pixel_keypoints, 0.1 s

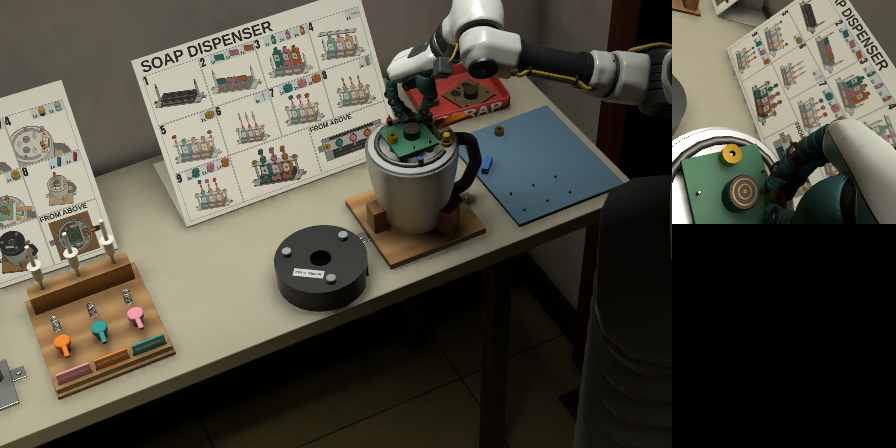R 123 -178 1808, 8 72 69, -91 -22 34, 8, tips 15 34 124, 25 56 125, 7 58 125, -10 43 56, -22 42 51. Base. Camera 2150, -7 -71 -70

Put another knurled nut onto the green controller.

R572243500580335501569332500t500499500i500501500m500501500r499499500l501499500
